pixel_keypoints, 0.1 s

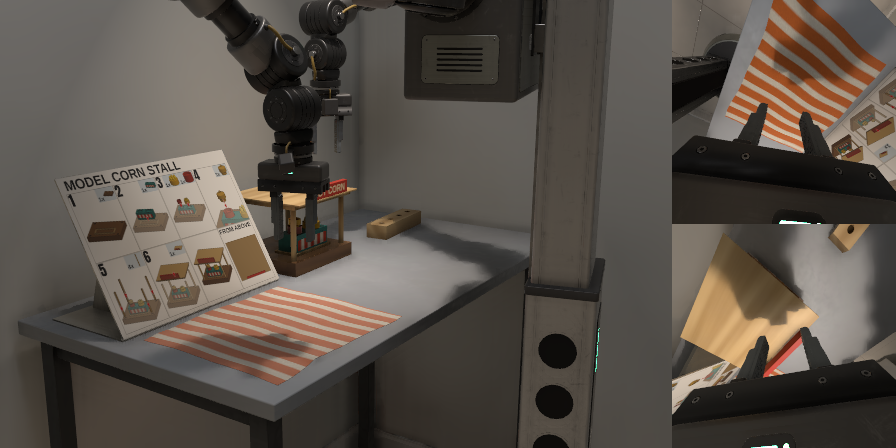R -23 -172 1847, 0 97 23, 95 -8 30, 46. L -70 15 1375, 0 97 24, -95 -7 29, 46. Base. Camera 519, 0 -97 -23

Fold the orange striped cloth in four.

R489305500475386500503384500 L457407500 B500500570
